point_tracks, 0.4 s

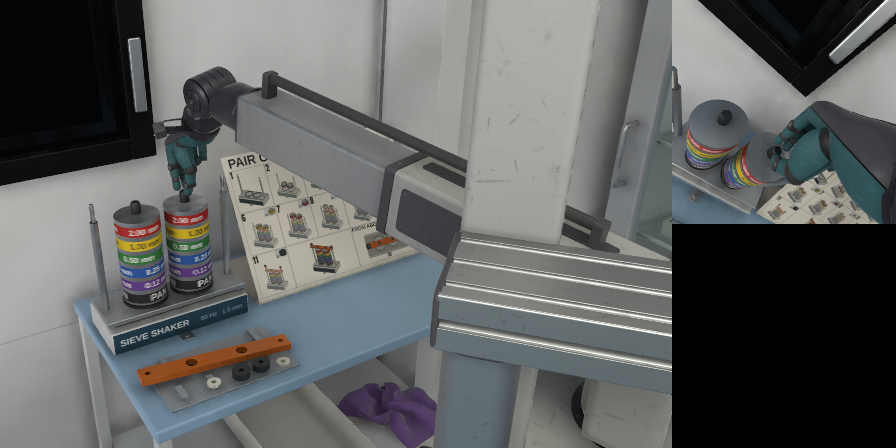R -275 -70 1342, -2 89 45, -55 -39 74, 14, tips 15 33 121, 24 62 123, 6 61 123, -7 29 64, -17 31 56. Base. Camera 814, 2 -89 -45
0: (178.2, 121.4, 1.288)
1: (187.1, 187.9, 1.329)
2: (179.6, 181.4, 1.355)
3: (0.015, 0.033, 0.121)
4: (0.024, 0.062, 0.123)
5: (0.006, 0.061, 0.123)
6: (-0.007, 0.029, 0.064)
7: (-0.017, 0.031, 0.056)
base: (0.000, 0.000, 0.000)

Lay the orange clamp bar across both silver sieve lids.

0: (173.5, 120.7, 1.229)
1: (186.3, 193.5, 1.259)
2: (172.3, 180.3, 1.308)
3: (0.015, 0.017, 0.121)
4: (0.024, 0.080, 0.123)
5: (0.006, 0.079, 0.123)
6: (-0.008, 0.030, 0.070)
7: (-0.018, 0.032, 0.065)
